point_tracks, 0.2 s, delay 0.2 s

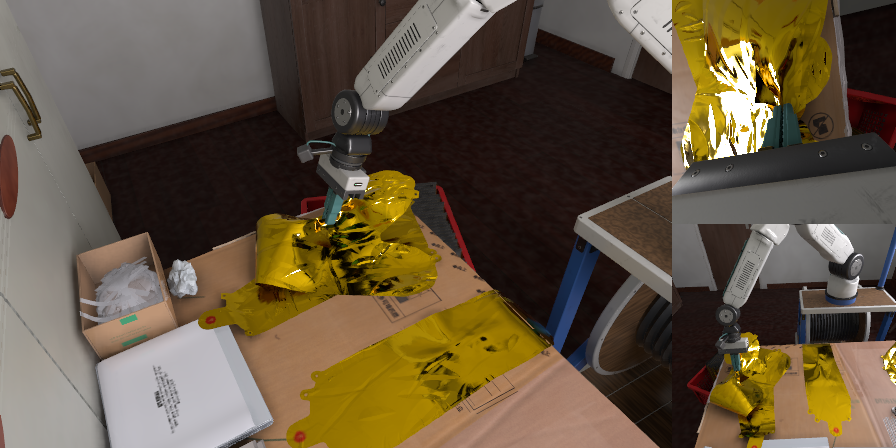R -13 -15 990, -25 84 49, -48 -55 69, 2. Camera 688, -7 -75 -65
0: (344.0, 162.9, 0.931)
1: (331.1, 218.7, 0.983)
2: (326.0, 213.0, 0.997)

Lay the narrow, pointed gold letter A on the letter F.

0: (344.5, 174.3, 0.962)
1: (332.1, 228.1, 1.013)
2: (326.7, 221.8, 1.029)
